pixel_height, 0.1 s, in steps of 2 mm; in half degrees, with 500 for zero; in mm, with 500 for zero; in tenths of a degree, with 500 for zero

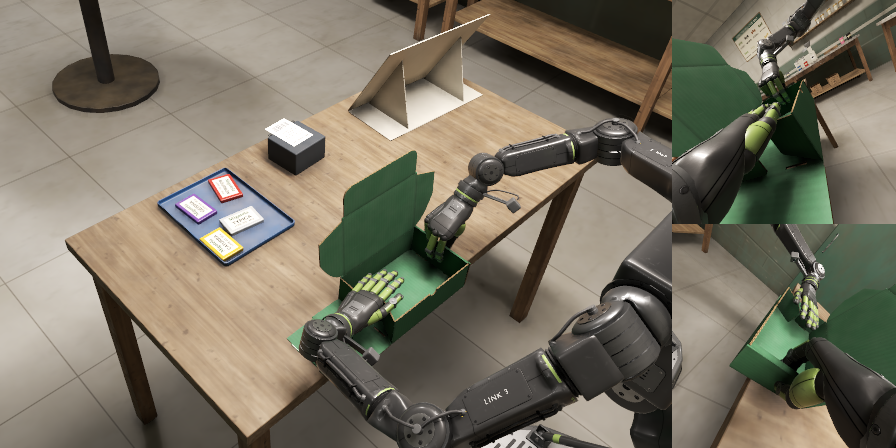R 296 1073 1042, -8 100 -2, -73 -7 -68, 4, tips 16 39 123, 24 58 124, 6 59 123, -10 44 55, -22 42 51. L 148 1114 872, 39 85 36, -44 51 -74, 27, tips 48 -106 74, 27 -143 97, 4 -153 102, -17 -145 97, -39 -123 86. Base. Camera 1921, 3 69 72, 100 -5 0

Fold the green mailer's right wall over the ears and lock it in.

R439259415504500491496t502519492i499494497m499494497r500499501l501500500 L379324397500500500502t502502502i501500500m500500500l500501500 B500500500
